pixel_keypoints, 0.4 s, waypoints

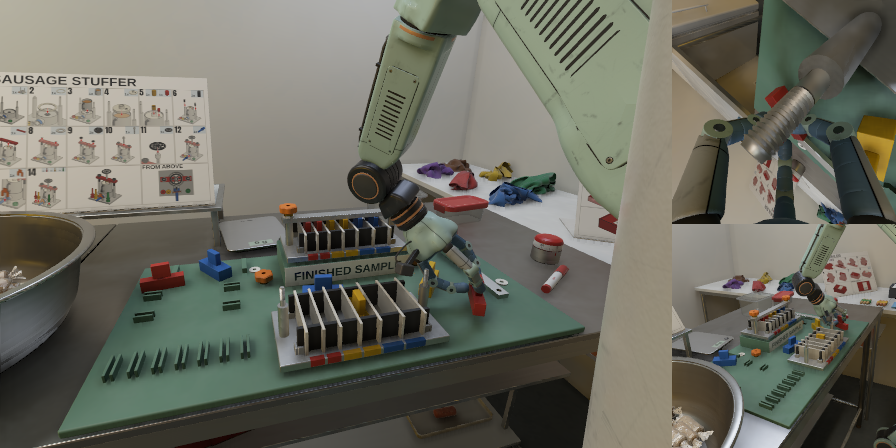R 235 103 591, 67 74 9, -13 0 99, 25, tips 0 -24 146, 11 6 142, -21 14 146. Base. Camera 1225, 2 -94 -35

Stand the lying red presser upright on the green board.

R589518502637595517628589492t500508497i500500500m508489496 B500500500
